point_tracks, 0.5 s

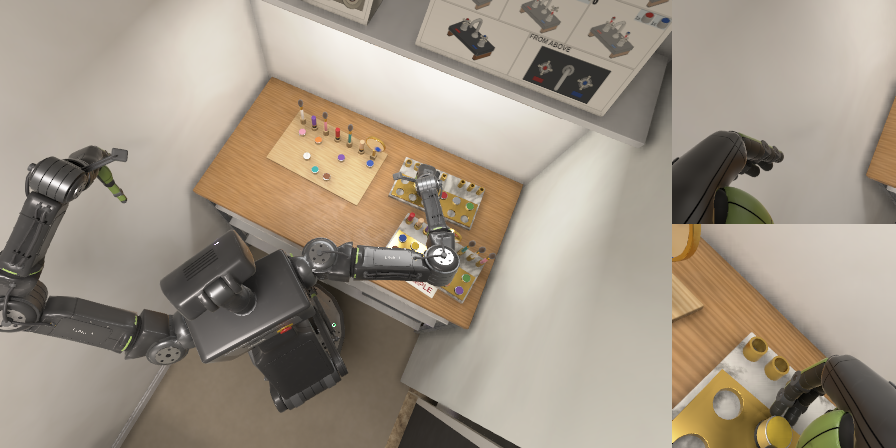R 312 -155 1371, 1 32 95, 32 -90 30, 23, tips 15 28 124, 24 66 125, 6 66 125, -10 43 56, -22 42 51. L -519 -108 851, 1 32 95, 47 83 -28, 96, tips 15 12 123, 21 -106 124, 4 -106 125, -13 -107 122, -28 -104 102. Base. Camera 1304, 0 -32 -95
0: (424.7, 167.4, 1.258)
1: (416.1, 187.0, 1.365)
2: (419.0, 177.2, 1.378)
3: (0.015, 0.028, 0.124)
4: (0.024, 0.066, 0.125)
5: (0.006, 0.066, 0.125)
6: (-0.010, 0.043, 0.056)
7: (-0.022, 0.042, 0.051)
10: (79.1, 150.8, 0.737)
11: (121.2, 196.9, 0.834)
12: (106.4, 157.5, 0.867)
13: (0.015, 0.012, 0.123)
14: (0.021, -0.106, 0.124)
15: (0.004, -0.106, 0.125)
16: (-0.013, -0.107, 0.122)
17: (-0.028, -0.104, 0.102)
base: (0.000, 0.000, 0.000)

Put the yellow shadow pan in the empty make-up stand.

0: (424.8, 167.4, 1.261)
1: (416.6, 185.4, 1.370)
2: (418.6, 178.9, 1.379)
3: (0.016, 0.037, 0.122)
4: (0.023, 0.061, 0.124)
5: (0.006, 0.061, 0.123)
10: (79.3, 150.7, 0.737)
11: (121.4, 196.8, 0.834)
12: (106.6, 157.4, 0.867)
